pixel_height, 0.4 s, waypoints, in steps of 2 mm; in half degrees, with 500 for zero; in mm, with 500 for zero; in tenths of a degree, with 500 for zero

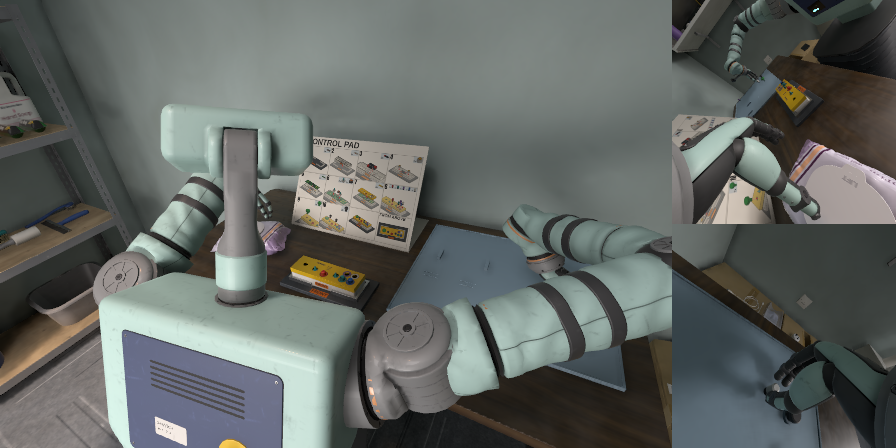R 415 557 494, 0 100 0, 64 0 -77, 17, tips 13 25 105, 18 53 106, 3 55 105. L -284 463 864, 0 100 0, -88 0 47, 81, tips 13 10 103, 18 -89 104, 3 -90 105. Base. Camera 1342, -5 52 85, 100 9 0

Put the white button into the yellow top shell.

R562315390500500500485t500507500i500490500m500492500 L253212440 B500500500
